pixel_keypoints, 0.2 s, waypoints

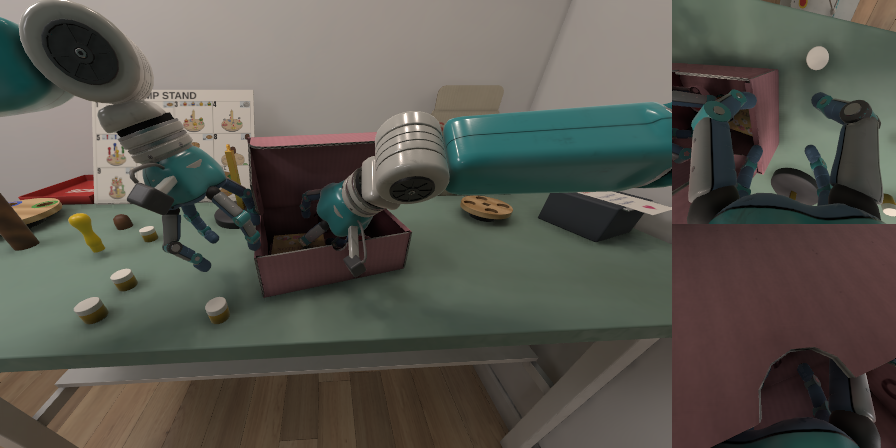R -30 6 400, -48 33 81, -63 -77 -6, 50, tips 0 -31 123, 32 0 123, 0 32 123, -32 0 123. L -150 21 319, 29 78 55, -44 62 -65, 80, tips 0 47 123, 47 0 123, 0 -47 123, -46 0 123. Base. Head -3 30. Camera 1103, 0 -87 -50

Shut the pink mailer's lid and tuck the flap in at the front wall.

R523465514500532511471480511t500487502i501500500m500500500r500500500 L344419528368570523418504516t500500500i496500502m500503501r499500500 B500500500
